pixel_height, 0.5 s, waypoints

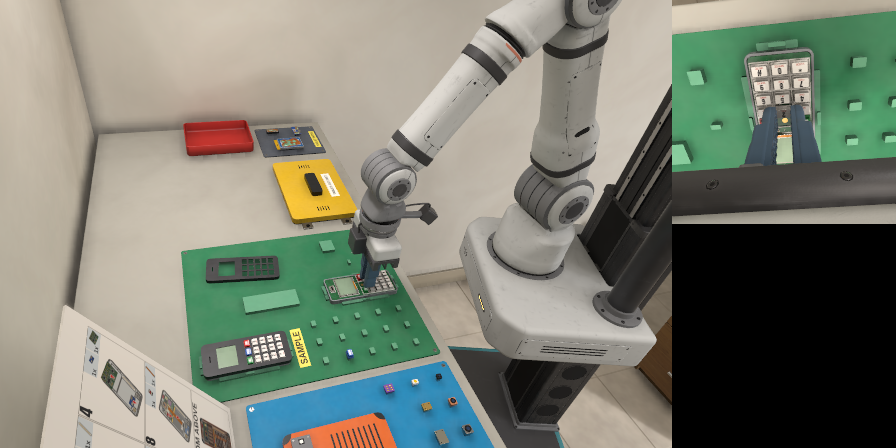R 118 617 622, -1 100 0, 29 1 -96, 11. Camera 645, 6 62 78, 100 -9 0

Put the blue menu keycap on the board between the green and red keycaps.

R365282035500500500515
